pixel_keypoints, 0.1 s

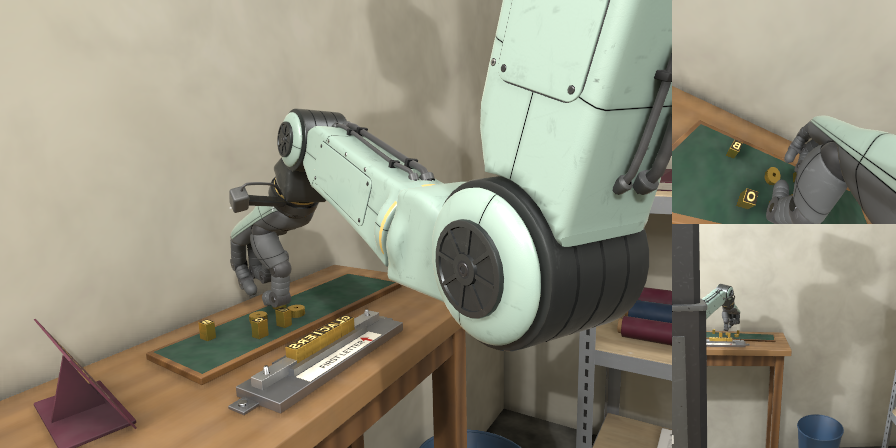R -105 110 747, 3 97 23, -59 -16 79, 18, tips 22 31 129, 23 82 130, 8 53 89, -13 48 79. Base. Camera 285, -6 -98 -19

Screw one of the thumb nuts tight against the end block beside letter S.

R418504505431631502418618507t500499500m500500499r500500500 B500500500
